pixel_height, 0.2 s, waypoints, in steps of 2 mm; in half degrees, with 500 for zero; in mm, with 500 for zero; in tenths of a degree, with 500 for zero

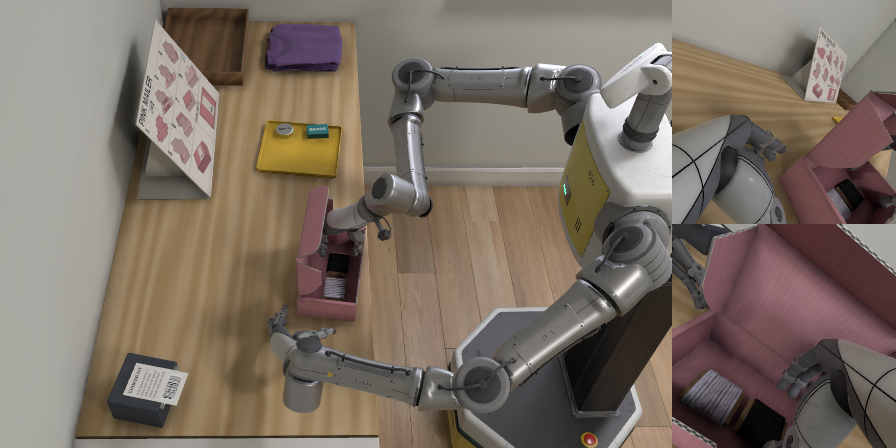R 49 1445 1145, 0 100 0, -99 0 12, 57, tips 13 14 134, 25 88 136, 7 87 135, -12 87 131. L -22 1449 948, 47 41 78, 88 -16 -45, 103, tips 9 8 134, 25 -111 135, 6 -111 135, -12 -111 132. Base. Camera 2292, 2 76 65, 100 -3 0

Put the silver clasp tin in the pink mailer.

R347240440500500500501t500500500i500500500m500500500r500500500 L306320421500500500499t500500500i500500500m500500500r500500500 B500500500
